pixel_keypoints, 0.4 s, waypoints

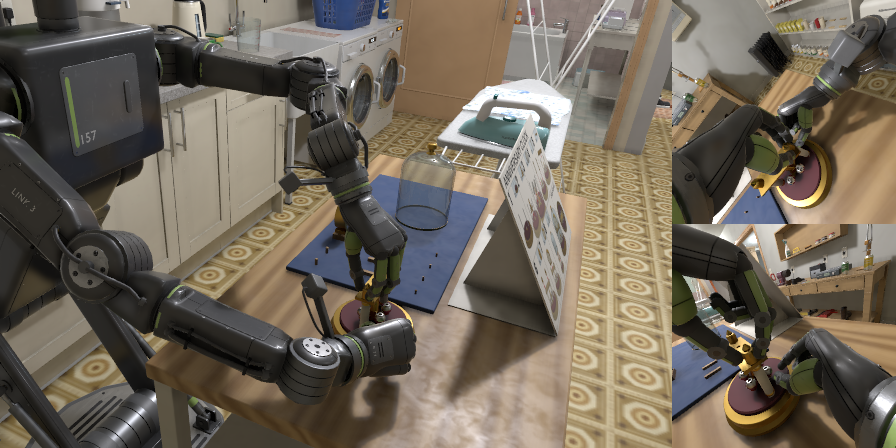R 78 166 865, 6 8 99, 99 -15 -4, 0, tips 16 38 124, 16 57 126, 6 44 75, -10 40 66, -21 39 59. L 48 97 838, -5 88 47, -70 -37 61, 11, tips 15 -33 124, 24 -59 125, 6 -58 125, -10 -40 66, -21 -39 59. Base. Camera 596, 6 -88 -47

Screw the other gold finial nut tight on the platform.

R548679508536667507554664507t483488500i500500500m500500500r500501500l500500500 L537492499527590497535600503t500494499i499503499m501504499r500500499l500500499 B500500500
